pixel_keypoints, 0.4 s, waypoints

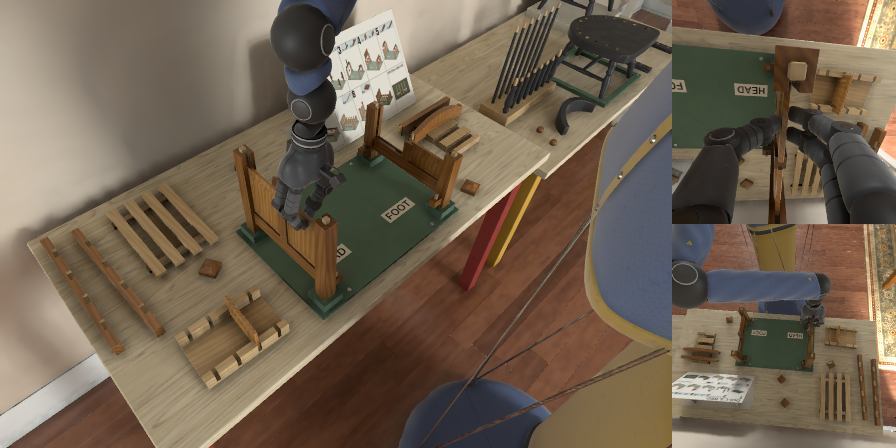R -65 -20 919, -10 66 74, -72 47 -51, 3, tips 0 -14 176, 15 12 178, -15 11 178. Base. Camera 1694, 2 -64 -77

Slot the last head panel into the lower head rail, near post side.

R470415500473477503460489497t500494500i500505500m500507500 B500500500
